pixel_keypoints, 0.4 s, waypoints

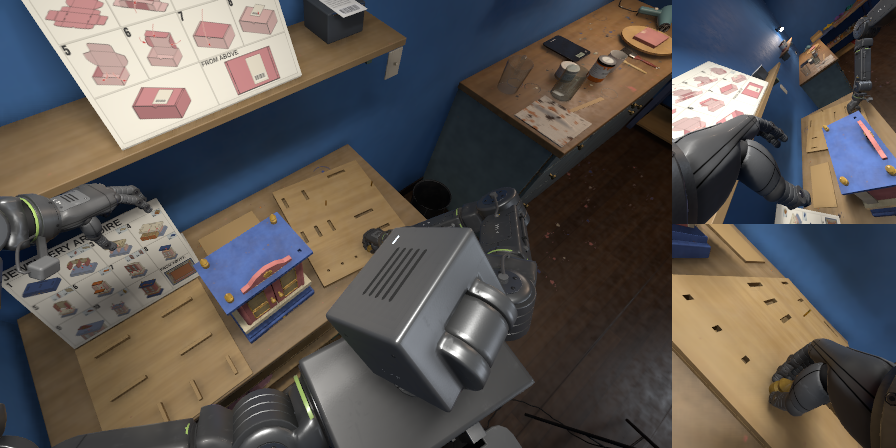R 118 85 1169, -4 53 85, -60 -69 40, 11, tips 12 25 104, 20 48 106, 6 50 105, -8 34 52, -18 33 47. L -345 2 548, 5 39 92, -49 81 -32, 66, tips 13 0 105, 20 -78 106, 5 -79 105, -8 -33 55, -18 -33 50. Base. Camera 1069, 4 -53 -85

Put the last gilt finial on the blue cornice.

R537507492534535494530530491t502514496i498490496m499494497r500500497l500500498 L235448500273534499310468502t500500500i500500500m500500500r500500500l500500500 B500500500
